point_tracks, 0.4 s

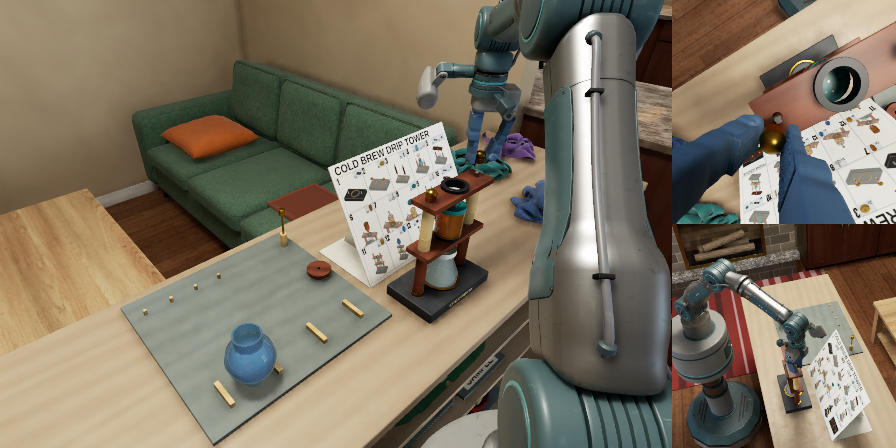R 292 -143 923, -1 84 55, -100 -4 6, 21. Base. Camera 713, 0 -83 -56
0: (484.5, 98.7, 0.857)
1: (483.5, 155.5, 0.922)
2: (463.5, 154.8, 0.924)
base: (0.000, 0.000, 0.000)

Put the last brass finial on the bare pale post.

0: (483.9, 99.1, 0.856)
1: (480.5, 155.8, 0.921)
2: (465.2, 155.3, 0.923)
